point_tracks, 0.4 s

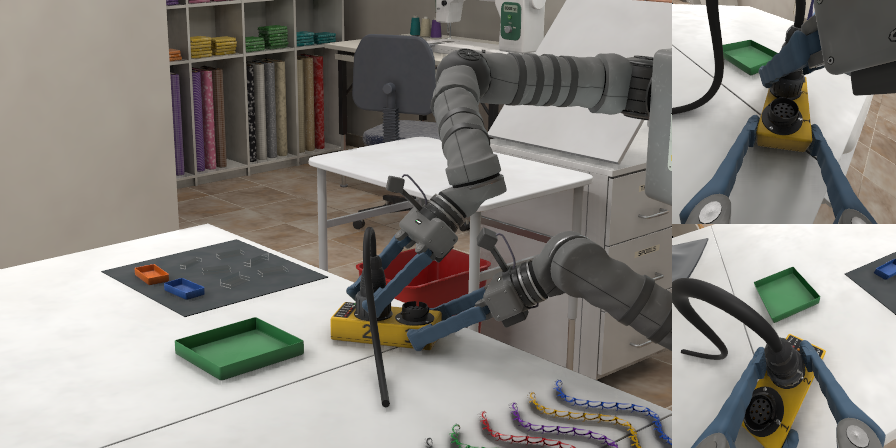R 47 114 1691, -68 73 -5, -35 -27 90, 50. L 139 159 1688, -82 40 40, 30 -28 91, 74. Camera 661, -1 -96 -29
0: (418.6, 239.8, 1.696)
1: (374.4, 304.5, 1.659)
2: (357.5, 289.6, 1.722)
10: (494.8, 296.8, 1.640)
11: (432.5, 315.5, 1.731)
12: (418.7, 337.8, 1.645)

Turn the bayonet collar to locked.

0: (419.2, 237.2, 1.693)
1: (373.5, 301.0, 1.662)
2: (359.4, 288.1, 1.717)
10: (494.2, 298.2, 1.640)
11: (431.2, 317.9, 1.726)
12: (418.9, 338.1, 1.649)
